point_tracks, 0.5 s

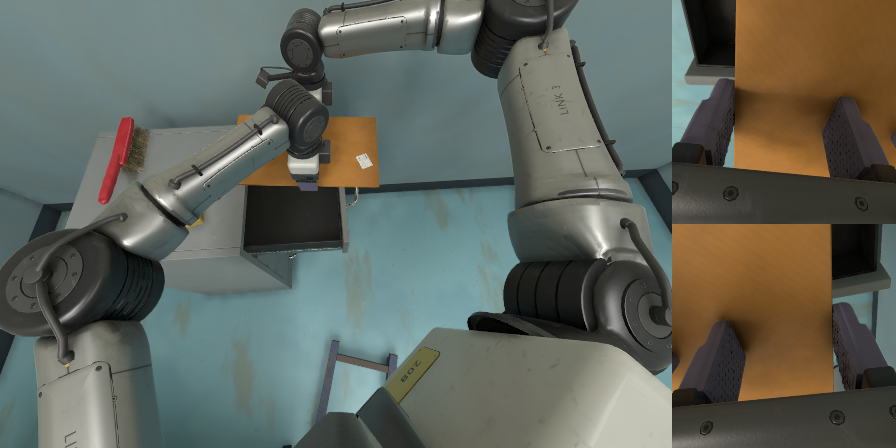R -56 -245 580, 0 45 89, 2 -89 45, 65. L -58 -118 531, 0 28 96, 2 -96 28, 65. Base. Camera 1345, 0 -36 -93
0: (306.7, 71.3, 0.473)
1: (310.6, 134.5, 0.561)
2: (312.9, 109.6, 0.599)
10: (301.2, 135.8, 0.416)
11: (309.6, 153.0, 0.543)
12: (307.6, 187.5, 0.519)
base: (0.000, 0.000, 0.000)

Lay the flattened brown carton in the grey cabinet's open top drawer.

0: (309.4, 83.2, 0.492)
1: (313.5, 142.6, 0.579)
2: (314.6, 118.6, 0.618)
10: (307.1, 144.0, 0.438)
11: (313.2, 157.8, 0.564)
12: (312.6, 191.1, 0.542)
base: (0.000, 0.000, -0.001)
